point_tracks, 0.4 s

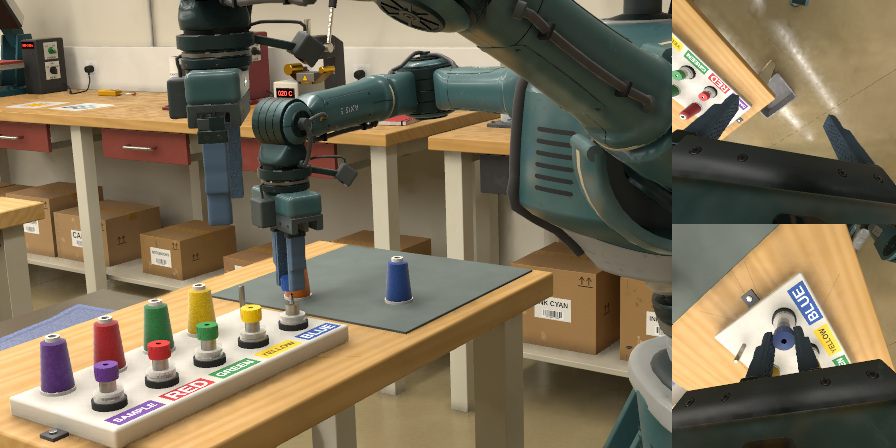R -60 72 1473, 4 97 22, 51 17 -84, 25. L -101 -24 1033, 5 97 22, 0 22 -98, 110. Base. Camera 479, -5 -97 -22
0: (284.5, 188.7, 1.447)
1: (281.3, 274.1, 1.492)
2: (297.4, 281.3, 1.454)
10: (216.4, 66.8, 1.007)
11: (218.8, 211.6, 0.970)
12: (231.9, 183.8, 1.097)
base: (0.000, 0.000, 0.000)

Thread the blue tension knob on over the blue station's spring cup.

0: (284.9, 195.8, 1.449)
1: (286.2, 282.9, 1.484)
2: (293.4, 286.2, 1.467)
10: (216.4, 66.9, 1.007)
11: (218.8, 211.7, 0.970)
12: (232.0, 183.8, 1.097)
